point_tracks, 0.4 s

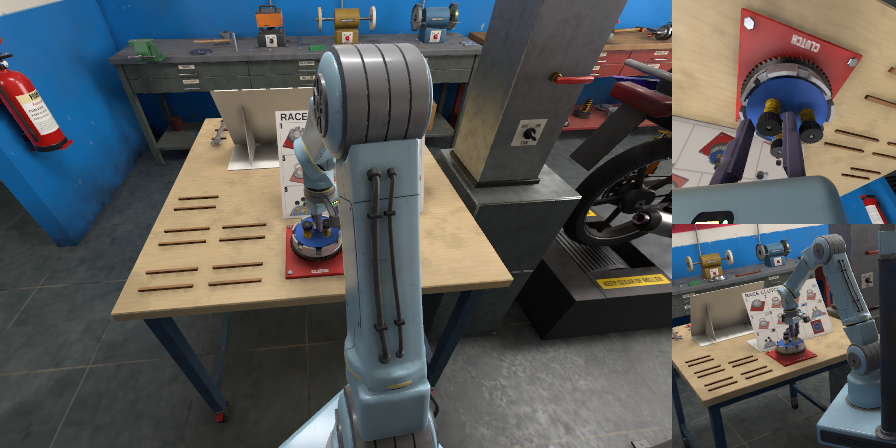R -36 1 752, 0 74 67, -81 40 -43, 34. Head -40 42. Camera 611, 0 -74 -67
0: (318.3, 182.2, 0.672)
1: (329.4, 219.2, 0.764)
2: (310.6, 228.1, 0.741)
head: (-0.700, 0.732)

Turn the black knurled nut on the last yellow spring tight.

0: (323.9, 183.8, 0.667)
1: (326.1, 217.8, 0.767)
2: (323.8, 233.2, 0.727)
head: (-0.697, 0.733)
